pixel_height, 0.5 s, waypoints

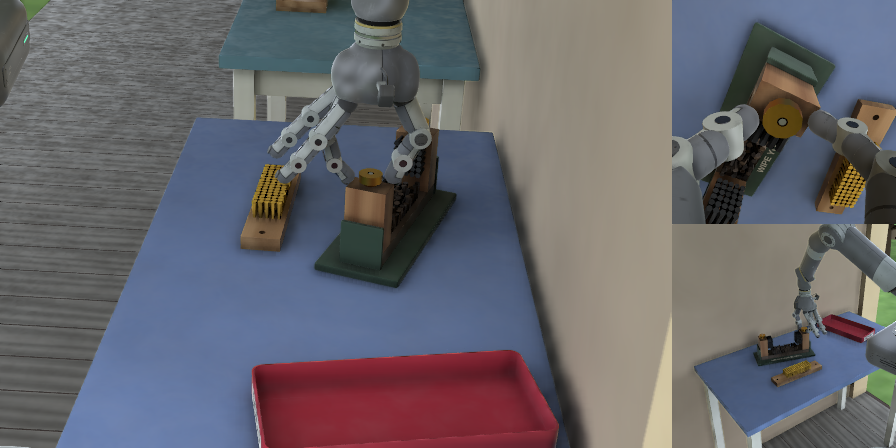R 68 579 1289, 0 100 1, -100 0 -5, 40, tips 0 -33 176, 30 115 166, 0 30 178, -30 125 157. Camera 729, 2 46 89, 100 -4 0

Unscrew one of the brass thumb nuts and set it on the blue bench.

R369168149500499500486t500505500i500510491m500490500r500500500
